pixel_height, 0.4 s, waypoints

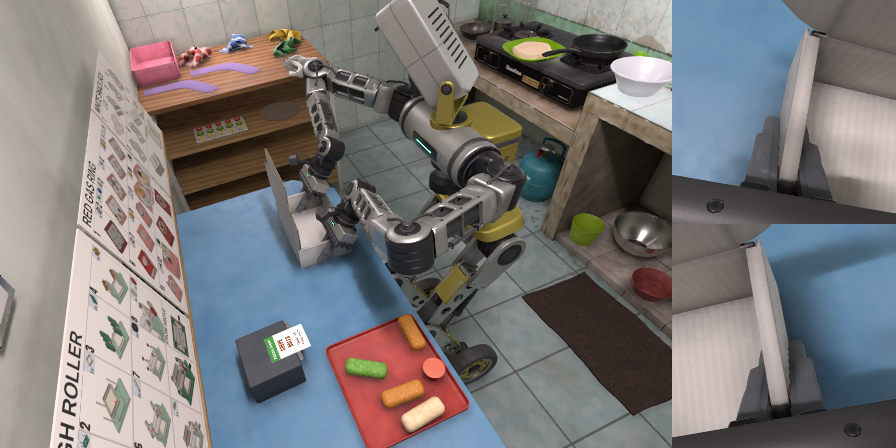R -186 808 958, -56 80 -21, -36 0 93, 10. L -113 807 745, -56 80 -22, -36 0 93, 10. Base. Camera 832, -6 68 73, 100 9 0

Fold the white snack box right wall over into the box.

R298217025499501501499 L320270025500500500499 B500500500
